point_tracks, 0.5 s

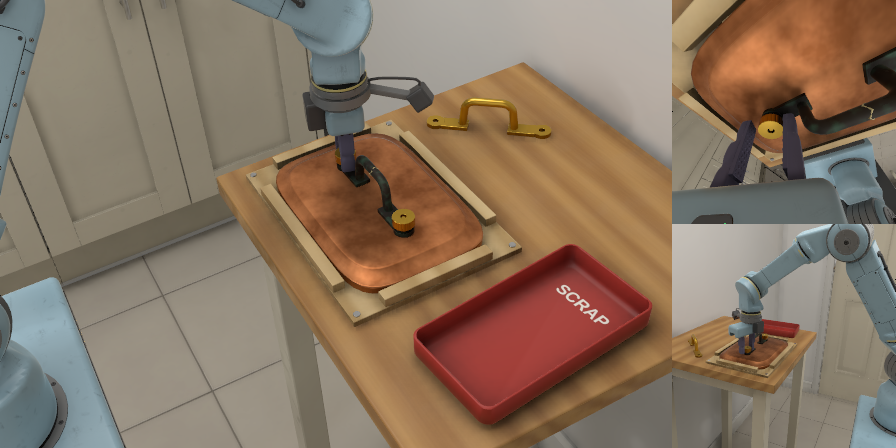R 14 -79 1077, 9 74 66, 16 64 -75, 33. Camera 709, -8 -74 -67
0: (337.7, 73.0, 0.997)
1: (342.4, 145.1, 1.096)
2: (350.0, 170.8, 1.057)

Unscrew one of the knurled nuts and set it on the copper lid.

0: (336.8, 72.9, 0.998)
1: (342.9, 149.5, 1.090)
2: (347.7, 165.9, 1.064)
